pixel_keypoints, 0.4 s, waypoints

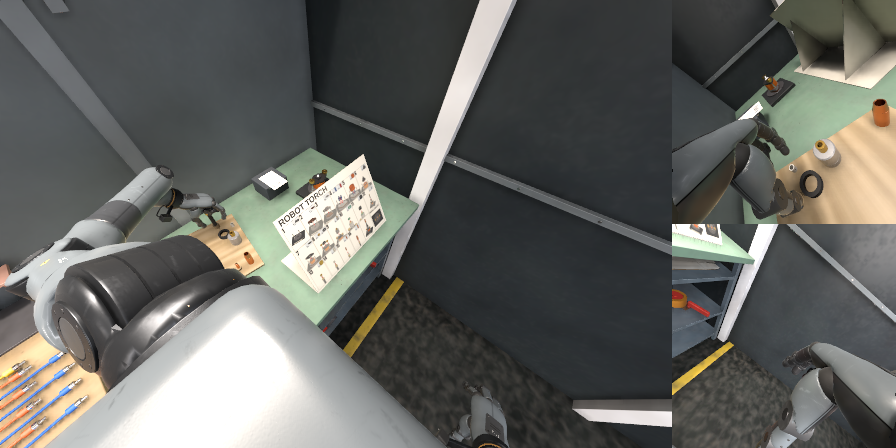R 308 456 544, 0 61 79, 64 -61 47, 96, tips 17 -13 122, 29 106 123, 6 107 125, -18 107 121. L -452 -16 822, -1 62 78, -74 52 -42, 34, tips 17 -12 124, 27 -81 125, 6 -44 75, -13 -40 66. Base. Head 40 52. Camera 1544, 0 -62 -78

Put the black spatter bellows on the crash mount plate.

R652782501t500500500i500500500m500500500r500500500 L369470555375508549392497549t500500500i500500500m500500500r500500500 B500500500
